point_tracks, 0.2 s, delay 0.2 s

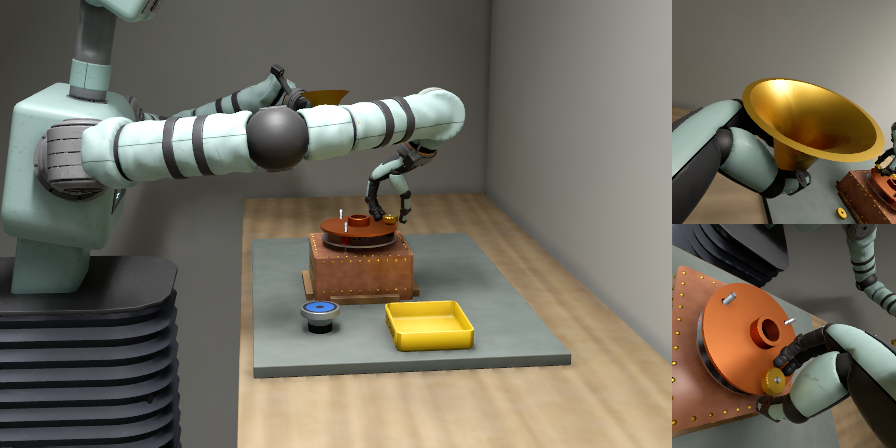R 92 -15 1600, 10 94 33, -78 -13 61, 34, tips 13 16 104, 20 63 105, 5 63 105. L -20 -211 1980, 9 53 -84, -100 3 -8, 28, tips 13 -19 104, 20 -58 105, 5 -60 105. Base. Camera 1363, -1 -97 -25
0: (383.8, 144.8, 1.560)
1: (403.3, 216.2, 1.583)
2: (377.1, 212.2, 1.616)
3: (0.013, 0.016, 0.104)
4: (0.020, 0.063, 0.105)
5: (0.005, 0.063, 0.105)
10: (321.1, 96.4, 2.081)
11: (313.9, 121.1, 1.978)
12: (337.0, 120.6, 1.982)
13: (0.013, -0.019, 0.104)
14: (0.020, -0.058, 0.105)
15: (0.005, -0.060, 0.105)
base: (0.000, 0.000, 0.000)

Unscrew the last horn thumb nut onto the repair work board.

0: (390.3, 144.1, 1.571)
1: (398.1, 218.7, 1.577)
2: (381.5, 212.0, 1.623)
3: (0.013, 0.016, 0.105)
10: (320.7, 96.0, 2.080)
11: (317.1, 120.8, 1.978)
12: (333.0, 120.4, 1.981)
13: (0.014, -0.031, 0.101)
14: (0.020, -0.051, 0.104)
15: (0.005, -0.054, 0.103)
